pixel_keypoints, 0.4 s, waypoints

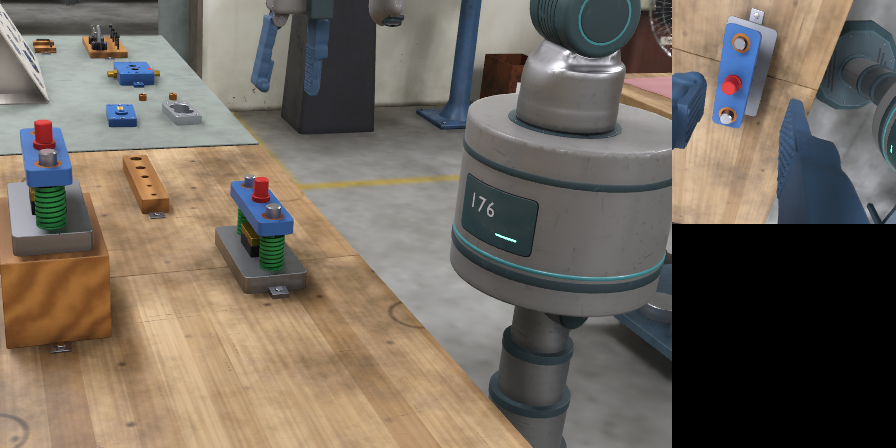R -40 -195 1269, -6 92 38, 94 -8 34, 59. Base. Camera 561, 7 -92 -38

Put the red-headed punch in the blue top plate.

done
